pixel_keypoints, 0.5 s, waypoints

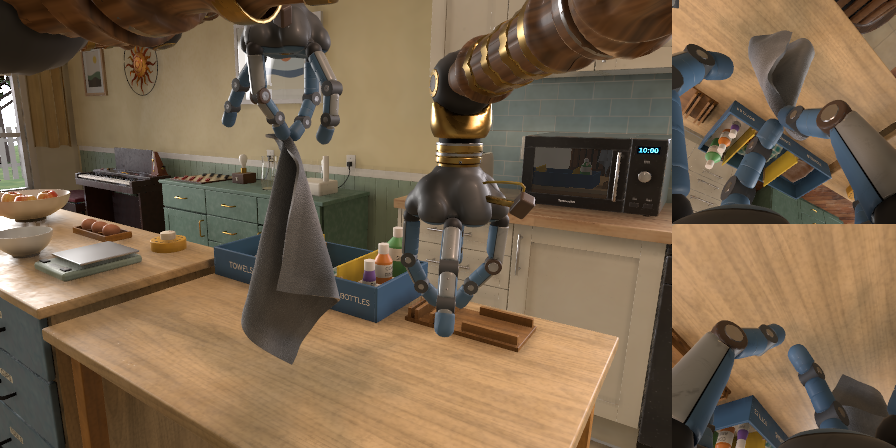R 159 98 675, 0 98 22, -96 -6 27, 12, tips 0 -12 179, 138 0 162, 0 20 179, -139 0 161. L -75 -142 734, -1 98 22, -65 16 -74, 1, tips 0 5 176, 75 0 179, 0 -15 178, -139 0 161. Base. Camera 437, 0 -97 -23

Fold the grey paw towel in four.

R646512489655641487627636494t500500500i501500500m500500499r500500500 L481220449478352455486352449t500490493i500500500m501513493r500500500 B500500500
